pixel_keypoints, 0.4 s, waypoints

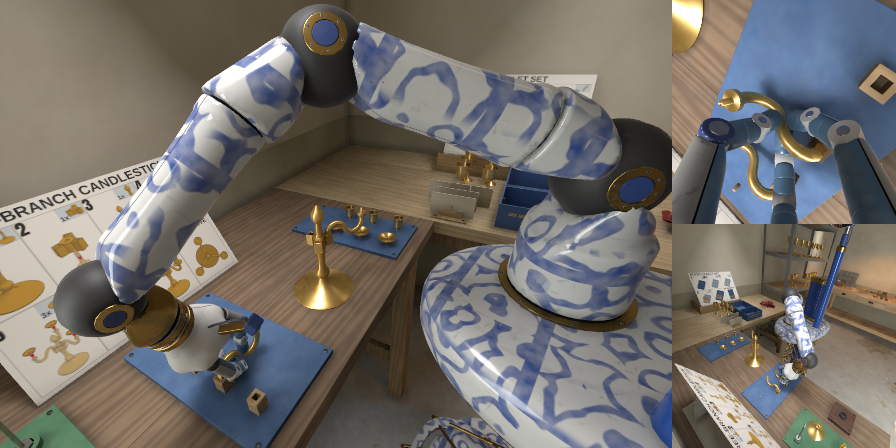R -158 209 510, 28 55 79, -42 81 -41, 4, tips 0 -10 146, 8 5 146, -9 6 146. Base. Camera 1274, -5 -87 -50

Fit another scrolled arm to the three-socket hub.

R347633460404650477389690460t500523485i471483475m528483476 B500500500
